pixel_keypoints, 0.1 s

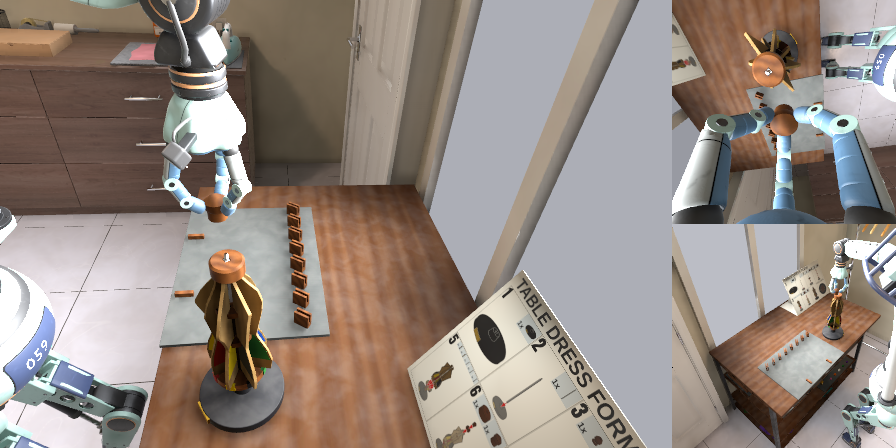R -162 -32 557, -7 79 61, -83 -39 40, 27, tips 0 -21 146, 18 11 146, -19 11 146. Base. Camera 717, 7 -79 -61

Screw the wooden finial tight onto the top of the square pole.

R374369450395503462375490449t500507497i490494495m510494496
